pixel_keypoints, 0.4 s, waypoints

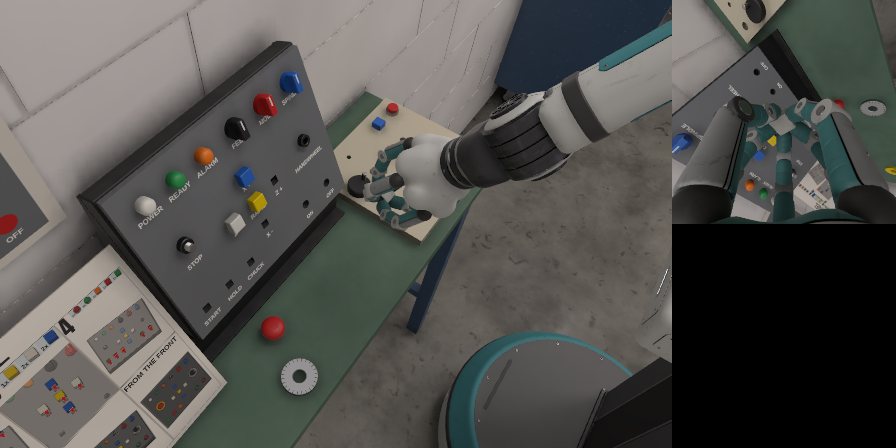R 70 -42 756, -49 18 86, -59 66 -47, 18, tips 0 -19 146, 17 -5 146, 9 13 146, -10 13 146, -16 -5 146. Base. Camera 831, 4 -56 -83

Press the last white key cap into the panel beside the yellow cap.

R587468485524459467513476475t500516491i481505488m492483490r507484490l520504487
